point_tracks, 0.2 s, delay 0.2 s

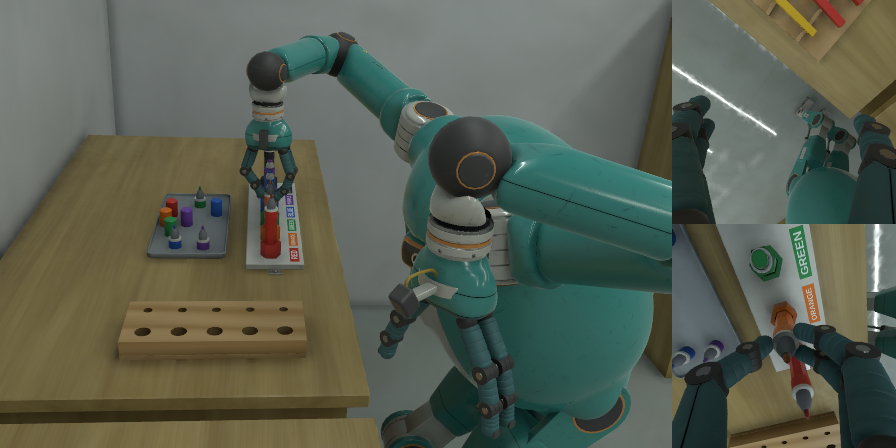R -130 -65 1455, -1 91 40, 99 7 -12, 18, tips 0 -18 146, 12 16 147, -12 17 147. L 105 156 746, -5 91 40, -65 -34 68, 126, tips 0 75 145, 12 -74 147, -12 -74 147. Base. Camera 653, 5 -91 -40
0: (267.3, 130.5, 1.406)
1: (259.3, 189.0, 1.457)
2: (278.1, 190.2, 1.453)
3: (0.000, -0.018, 0.146)
4: (0.012, 0.016, 0.147)
5: (-0.012, 0.017, 0.147)
10: (453.2, 272.4, 0.697)
11: (388.2, 345.6, 0.795)
12: (497.5, 415.8, 0.696)
13: (0.000, 0.075, 0.145)
14: (0.012, -0.074, 0.147)
15: (-0.012, -0.074, 0.147)
base: (0.000, 0.000, 0.000)

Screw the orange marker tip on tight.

0: (268.7, 130.4, 1.411)
1: (266.4, 188.4, 1.464)
2: (271.8, 191.4, 1.449)
3: (0.000, -0.002, 0.139)
4: (0.012, 0.003, 0.142)
5: (-0.012, 0.006, 0.143)
